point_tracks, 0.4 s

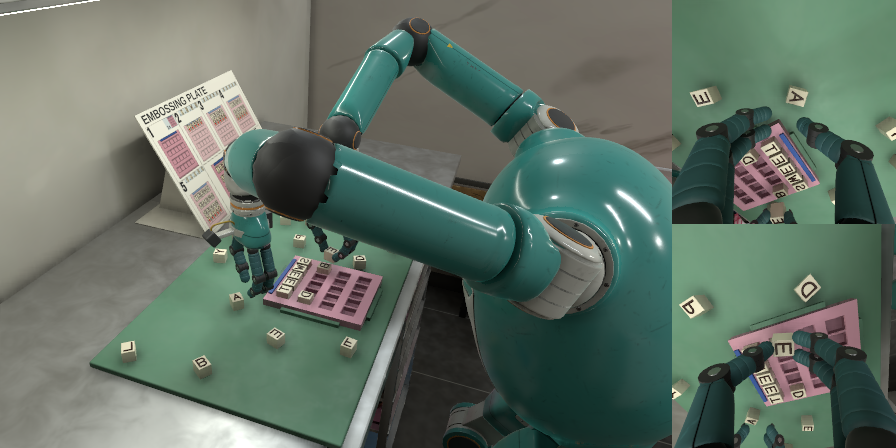R -7 49 1023, -6 86 51, 82 33 -46, 19, tips 0 -19 145, 12 17 146, -12 17 146. L -151 102 927, -5 87 50, -61 -42 67, 27, tips 0 23 145, 12 -21 146, -12 -22 147. Base. Camera 635, 6 -86 -51
0: (334.8, 193.7, 0.962)
1: (323.2, 244.3, 1.032)
2: (339.5, 251.3, 1.014)
3: (0.000, -0.019, 0.145)
4: (0.012, 0.017, 0.146)
5: (-0.012, 0.017, 0.146)
10: (248.3, 222.1, 0.867)
11: (243.7, 273.9, 0.943)
12: (257.0, 287.0, 0.911)
13: (0.000, 0.023, 0.145)
14: (0.012, -0.021, 0.146)
15: (-0.012, -0.022, 0.147)
base: (0.000, 0.000, 0.000)

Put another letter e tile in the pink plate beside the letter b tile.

0: (318.8, 208.8, 0.917)
1: (309.5, 263.0, 0.981)
2: (321.7, 266.2, 0.975)
3: (0.000, -0.010, 0.142)
4: (0.012, 0.009, 0.144)
5: (-0.012, 0.010, 0.144)
10: (233.5, 226.8, 0.868)
11: (231.6, 276.8, 0.947)
12: (239.6, 292.0, 0.911)
15: (-0.012, -0.021, 0.147)
